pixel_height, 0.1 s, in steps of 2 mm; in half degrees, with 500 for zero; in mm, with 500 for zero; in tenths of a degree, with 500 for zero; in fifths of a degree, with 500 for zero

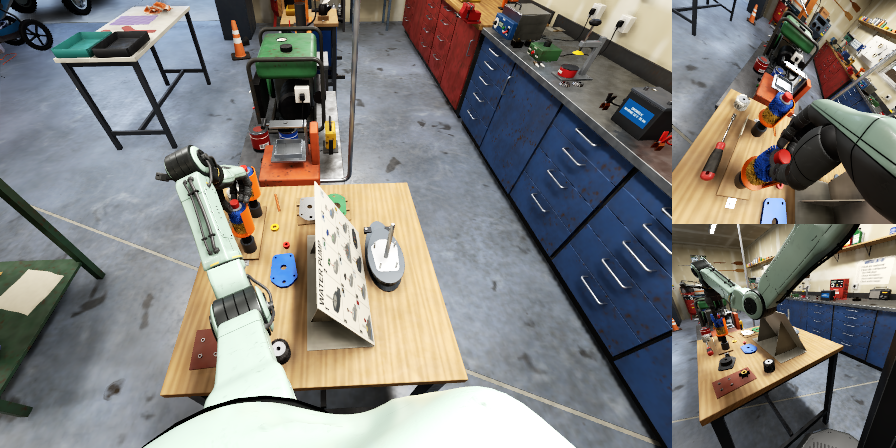R -310 621 636, 0 100 0, 21 0 98, 30, tips 19 30 149, 27 78 150, 5 79 150, -16 73 146. Base. Head -42 49. Camera 1664, 0 75 66, 100 0 0

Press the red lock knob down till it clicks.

R232200522500500500499t500502500i500502500m500501500r500507500 B500500500
